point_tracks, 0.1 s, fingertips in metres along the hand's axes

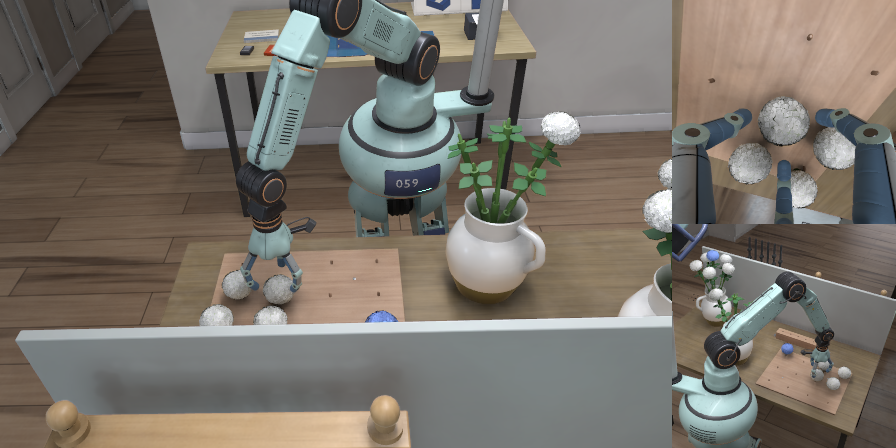R -130 117 1229, 5 78 63, -13 63 -77, 81, tips 0 -49 146, 42 24 146, -42 24 147. Base. Camera 930, -6 -78 -63
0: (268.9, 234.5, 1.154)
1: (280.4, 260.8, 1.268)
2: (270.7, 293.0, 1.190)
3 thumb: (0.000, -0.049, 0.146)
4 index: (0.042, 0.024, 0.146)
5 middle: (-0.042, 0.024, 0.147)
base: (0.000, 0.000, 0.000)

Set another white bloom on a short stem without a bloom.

0: (270.5, 241.7, 1.166)
1: (281.4, 267.9, 1.278)
2: (272.5, 298.4, 1.204)
3 thumb: (0.000, -0.047, 0.146)
4 index: (0.040, 0.023, 0.146)
5 middle: (-0.040, 0.023, 0.147)
